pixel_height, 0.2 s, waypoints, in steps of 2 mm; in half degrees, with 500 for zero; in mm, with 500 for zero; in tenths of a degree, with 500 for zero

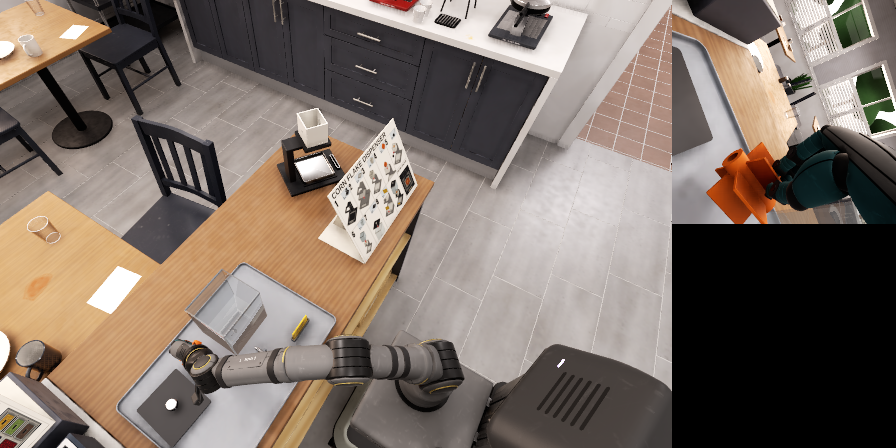R -371 1003 294, -4 92 39, -92 -19 35, 0, tips 12 33 105, 21 44 106, 5 46 105. Base. Camera 1991, 1 82 57, 100 -2 0

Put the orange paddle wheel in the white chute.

R190348495499499499500t501508497i499495498m500496498 B500500500
